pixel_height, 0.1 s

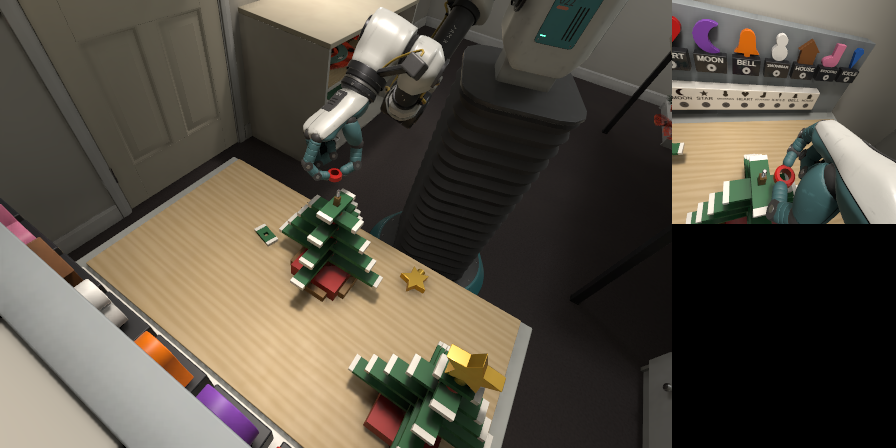R 37 373 409, 15 93 -33, -91 0 -42, 10, tips 18 29 107, 18 63 108, 7 45 62, -10 43 56, -22 42 50. Base. Camera 637, 8 77 64, 99 -11 0

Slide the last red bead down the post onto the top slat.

R337177270499496500490t499507496i502491495m500500500r500500500l501499501 B500500500
